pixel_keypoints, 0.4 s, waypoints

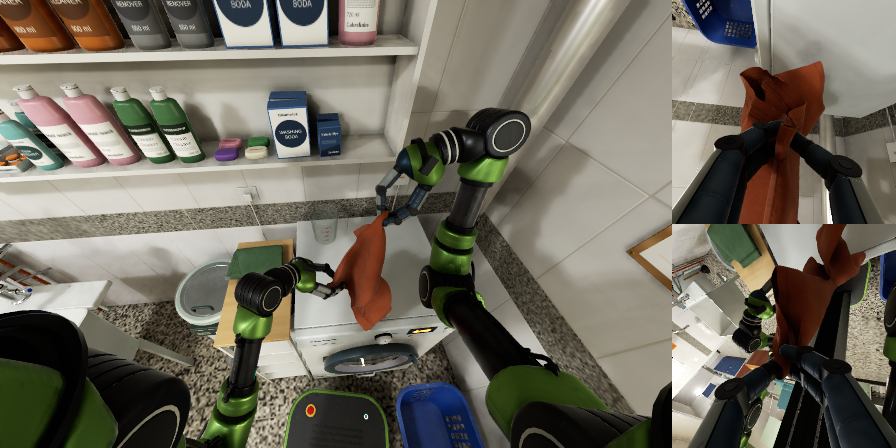R 98 -18 450, -52 79 32, 85 51 12, 0, tips 0 -3 146, 12 4 147, -12 7 148. L 5 169 633, 78 34 53, -13 -73 67, 0, tips 0 10 146, 12 -6 147, -12 -5 148. Base. Head 5 48. Camera 1674, 0 -67 -75

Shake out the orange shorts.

R586407500543481500551489500t500533476i500475485m500471483 Lt500464477i500526484m500529483 B500500500
